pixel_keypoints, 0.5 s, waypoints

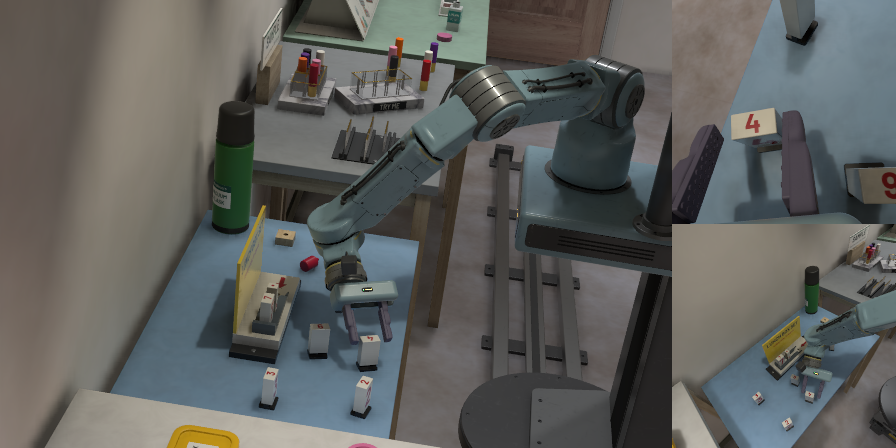R 34 179 1791, 17 88 -44, -96 5 -29, 45. Camera 1053, 9 -88 -47

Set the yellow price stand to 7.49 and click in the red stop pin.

R509578502539677501505680502
